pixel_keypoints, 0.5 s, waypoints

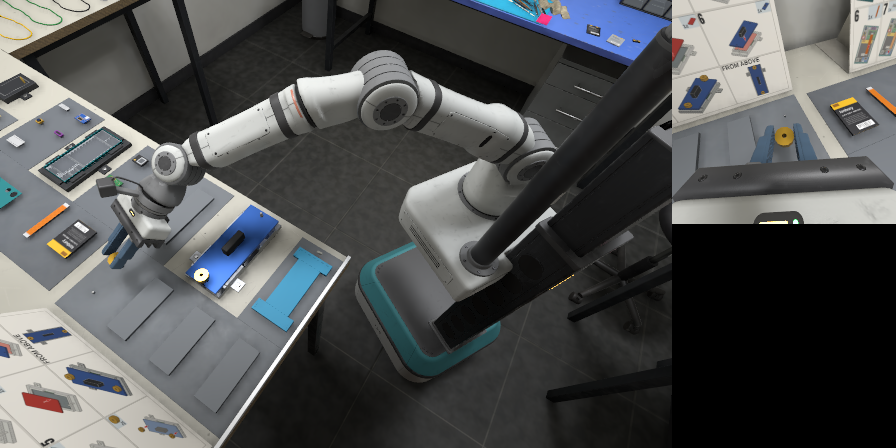R -420 61 665, -64 74 20, -65 -67 36, 26. Base. Camera 700, 7 -52 -85

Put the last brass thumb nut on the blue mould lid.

R410418591386498588374482579 B500500500
